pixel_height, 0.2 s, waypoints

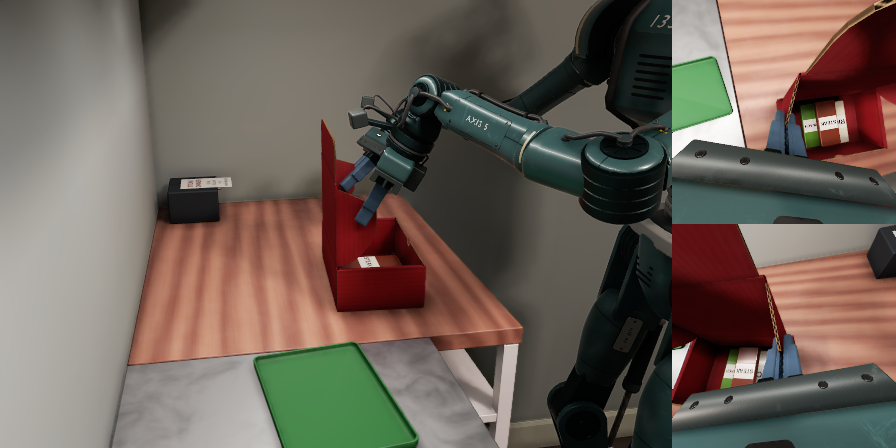R 20 358 1211, -72 64 -26, -34 0 94, 2. L 45 340 972, -46 88 11, 22 0 98, 2. Base. Camera 508, 0 34 94, 100 0 0

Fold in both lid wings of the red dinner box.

R354190137494535525501 L375219155502460524501 B500500500
